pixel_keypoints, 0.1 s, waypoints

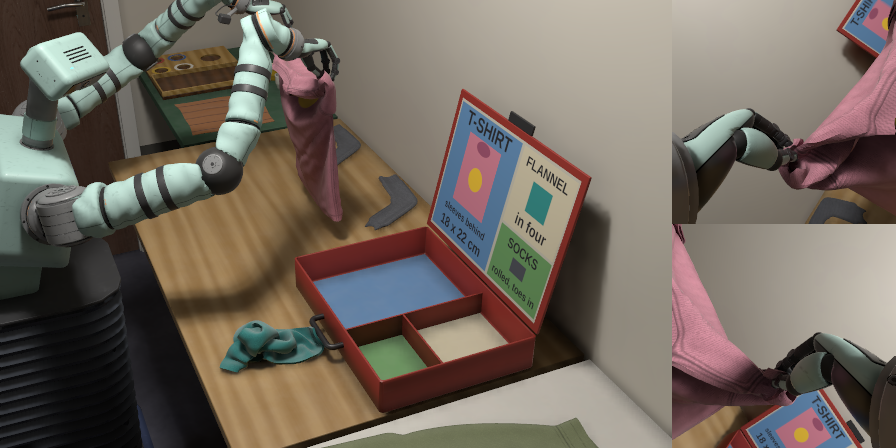R -20 -310 1873, 36 72 60, 72 -62 31, 0, tips 10 33 105, 18 40 104, 3 44 105. L -124 -441 2094, 37 72 59, -92 37 11, 0, tips 13 -34 104, 17 -46 105, 3 -43 104. Base. Camera 1882, -2 -86 -51

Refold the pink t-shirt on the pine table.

R473217503492291503499283503t508538476i498479487m501487493 L432158507447226506455222506t506462476i499524487m501511494 B500500500
